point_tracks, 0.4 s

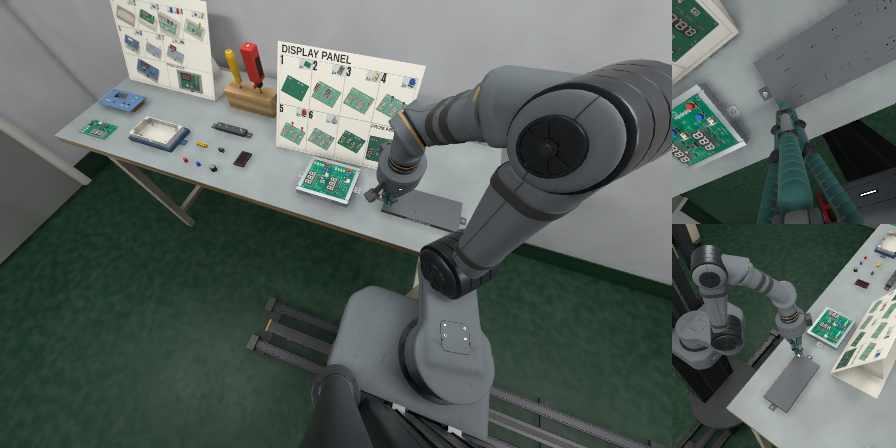R 152 -70 697, 6 31 95, 99 7 -8, 4. Base. Camera 635, 0 -47 -88
0: (395.5, 178.2, 0.583)
1: (383.8, 198.2, 0.698)
2: (392.4, 198.7, 0.696)
base: (0.000, 0.000, 0.000)

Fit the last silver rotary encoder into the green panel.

0: (394.0, 166.2, 0.550)
1: (381.6, 189.0, 0.665)
2: (388.8, 188.2, 0.665)
